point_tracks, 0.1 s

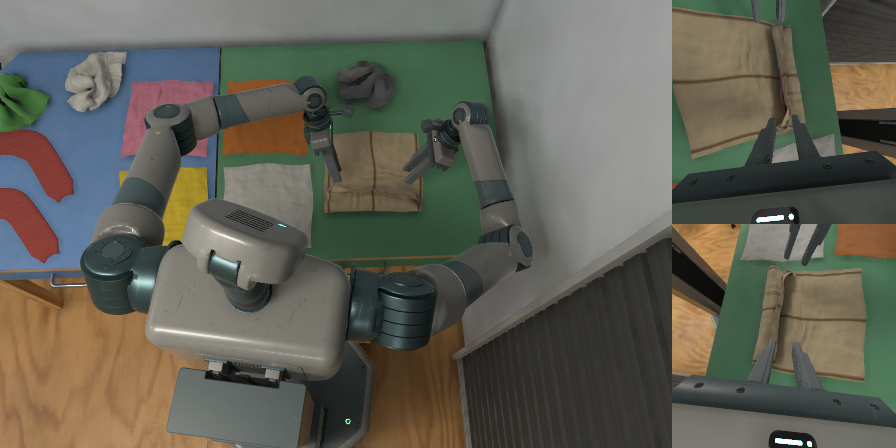R 199 -137 1597, -47 46 75, -1 -85 52, 30. L 1 -139 1594, 25 68 69, 1 71 -70, 30. Base. Camera 2357, 1 -34 -94
0: (434.5, 148.1, 1.508)
1: (408.8, 180.3, 1.584)
2: (407.4, 165.4, 1.611)
10: (323.4, 137.6, 1.511)
11: (335.3, 177.8, 1.577)
12: (335.2, 165.9, 1.611)
base: (0.000, 0.000, 0.000)

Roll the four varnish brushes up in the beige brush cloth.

0: (434.6, 147.9, 1.509)
1: (408.9, 180.1, 1.585)
2: (407.5, 165.2, 1.611)
10: (323.7, 137.4, 1.512)
11: (335.6, 177.7, 1.577)
12: (335.4, 165.8, 1.612)
base: (-0.002, 0.005, -0.021)
